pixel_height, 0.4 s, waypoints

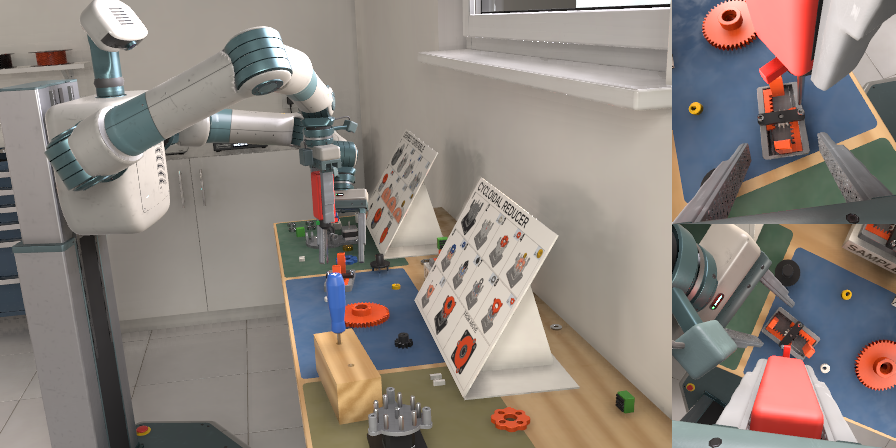R -55 437 1604, 0 100 0, 39 0 -92, 42. L -23 561 1652, -5 88 -47, -99 0 12, 84. Base. Camera 606, -2 28 96, 100 6 0

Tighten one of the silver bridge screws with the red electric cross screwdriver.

R324217161501500500478 L340257046500500500500 B500500500
